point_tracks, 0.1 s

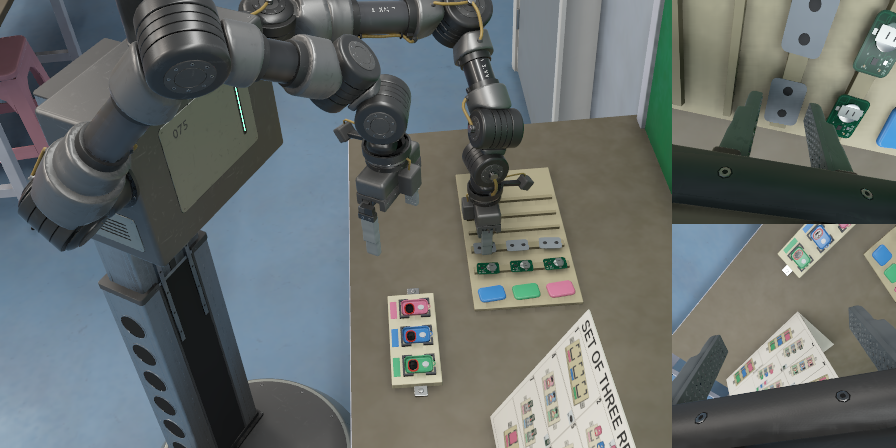R 87 -4 1358, 11 73 68, 52 -62 59, 110. L 306 35 1851, 11 73 68, 3 68 -73, 39. Camera 1349, -11 -73 -68
0: (386.8, 158.9, 1.276)
1: (371.1, 248.0, 1.320)
2: (412.4, 194.4, 1.396)
10: (484.0, 196.1, 1.770)
11: (485.9, 249.8, 1.829)
12: (481.6, 230.0, 1.872)

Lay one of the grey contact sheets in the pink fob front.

0: (386.8, 158.9, 1.276)
1: (371.1, 248.1, 1.319)
2: (412.4, 194.4, 1.396)
10: (484.1, 198.8, 1.775)
11: (486.0, 252.3, 1.834)
12: (481.7, 232.4, 1.877)
